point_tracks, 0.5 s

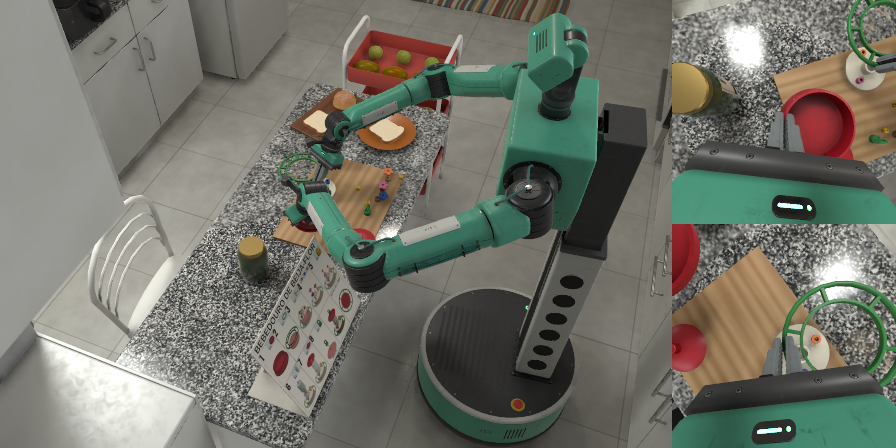R -61 -146 2194, -33 81 48, -66 -56 50, 6. L -117 -11 2001, -26 34 90, 77 -48 41, 3. Base. Camera 1647, -1 -66 -75
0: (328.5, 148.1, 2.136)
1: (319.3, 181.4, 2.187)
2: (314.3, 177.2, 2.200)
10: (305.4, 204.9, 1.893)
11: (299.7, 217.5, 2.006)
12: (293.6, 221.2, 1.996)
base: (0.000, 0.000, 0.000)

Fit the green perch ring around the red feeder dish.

0: (328.4, 147.9, 2.137)
1: (318.6, 180.6, 2.190)
2: (314.8, 177.4, 2.200)
10: (314.6, 208.6, 2.000)
11: (308.2, 220.3, 2.113)
12: (303.3, 223.4, 2.104)
